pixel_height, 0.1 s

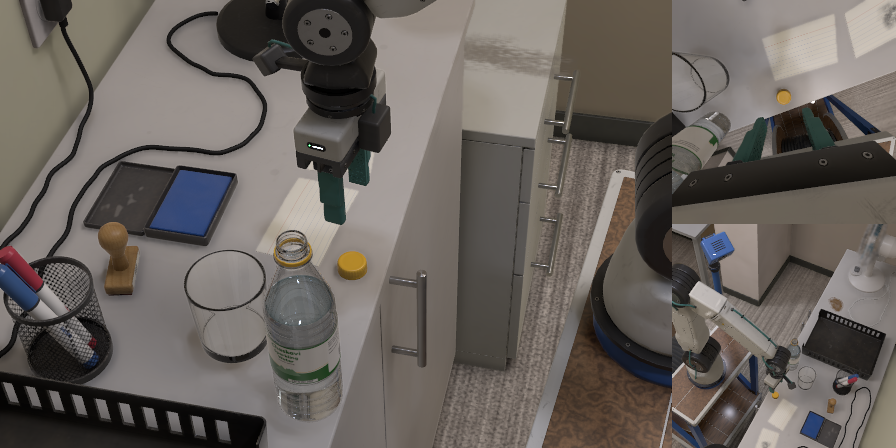R -33 776 830, 0 100 0, 41 0 91, 51. Camera 890, -4 70 71, 100 6 0

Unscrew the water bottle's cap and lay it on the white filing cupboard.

done
